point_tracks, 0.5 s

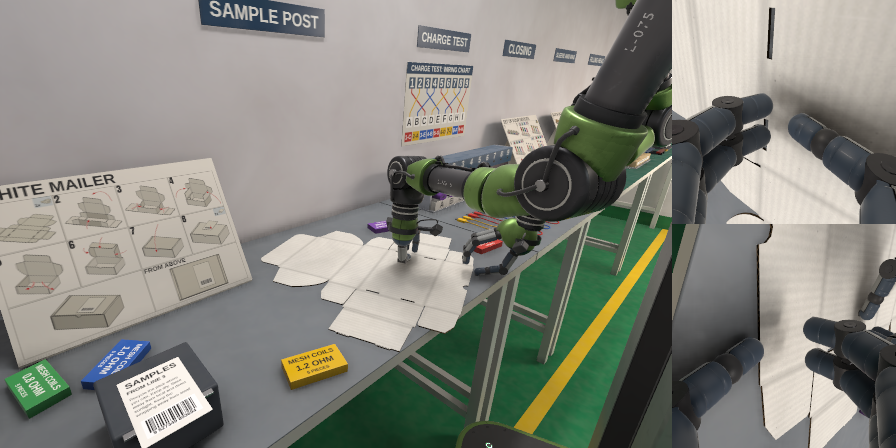R 330 95 862, -67 59 44, -69 -72 -8, 26, tips 0 -22 145, 12 21 146, -12 21 146. L 188 73 936, 24 59 77, -37 79 -49, 10, tips 0 11 144, 12 -16 147, -12 -16 147. Base. Camera 432, 0 -93 -37
0: (518.3, 233.4, 0.810)
1: (479.5, 269.5, 0.864)
2: (466.9, 255.7, 0.861)
3: (0.000, -0.022, 0.145)
4: (0.012, 0.021, 0.146)
5: (-0.012, 0.021, 0.146)
10: (403.6, 224.2, 0.843)
11: (406.1, 256.2, 0.928)
12: (409.2, 246.5, 0.943)
13: (0.000, 0.011, 0.144)
14: (0.012, -0.016, 0.147)
15: (-0.012, -0.016, 0.147)
base: (0.000, 0.000, 0.000)

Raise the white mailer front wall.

0: (509.8, 233.5, 0.818)
1: (472.2, 269.3, 0.873)
2: (459.4, 255.5, 0.869)
10: (404.3, 227.5, 0.845)
11: (405.4, 263.4, 0.924)
12: (411.3, 245.2, 0.952)
13: (0.000, 0.039, 0.150)
